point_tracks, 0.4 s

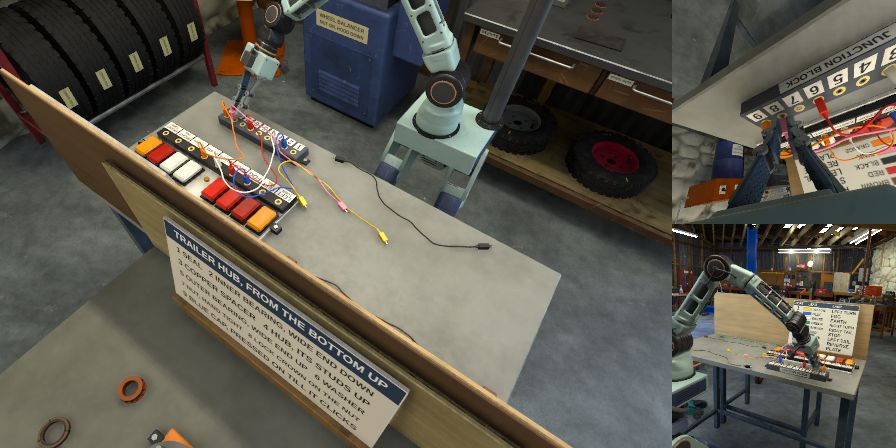R -298 -353 1194, -51 77 39, 63 64 -44, 12. Base. Camera 836, 3 -59 -81
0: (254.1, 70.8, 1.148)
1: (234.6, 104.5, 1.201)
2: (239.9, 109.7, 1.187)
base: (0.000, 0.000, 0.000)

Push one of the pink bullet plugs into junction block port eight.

0: (254.7, 75.7, 1.159)
1: (237.6, 110.1, 1.213)
2: (241.0, 113.4, 1.204)
